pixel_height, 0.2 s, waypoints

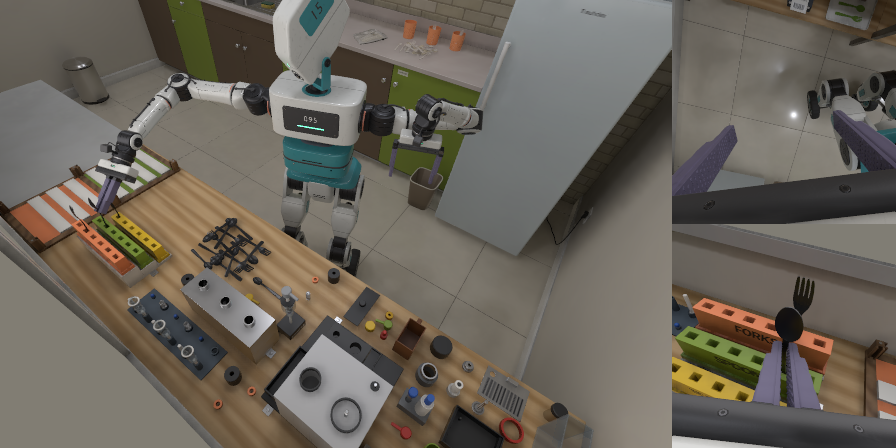R -768 847 794, -28 54 -80, -94 3 35, 7. L 291 752 905, 0 100 0, -97 0 24, 128. Base. Camera 1016, 3 75 66, 100 -4 0

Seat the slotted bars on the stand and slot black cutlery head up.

R103213145500500500493 L410175264 B500500500
